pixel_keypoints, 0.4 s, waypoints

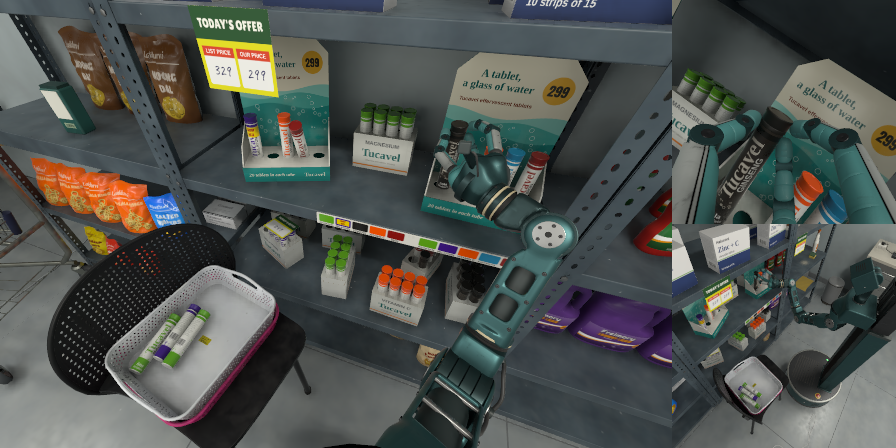R 252 -172 568, 5 -83 56, 99 -2 -12, 26, tips 0 -36 157, 14 8 153, -9 5 152. Base. Head 9 43. Camera 851, 0 -74 -68

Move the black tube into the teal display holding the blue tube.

R628444525615368501638368496t500503500i500500500m502499499
